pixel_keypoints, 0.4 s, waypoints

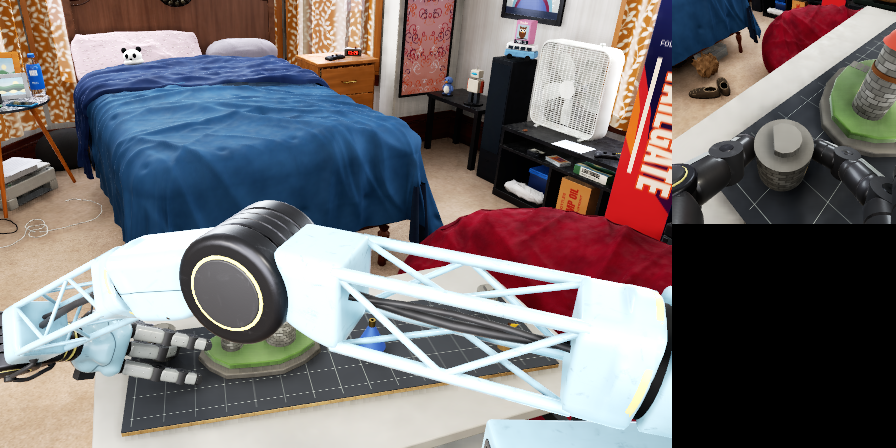R -327 209 1024, 50 14 86, 82 26 -52, 47, tips 0 -37 176, 30 111 169, 0 33 178, -30 114 166. Camera 706, 2 -89 -45

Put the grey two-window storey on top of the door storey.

R258635454304626457325640466t500509498i500498501m500488498r500492506
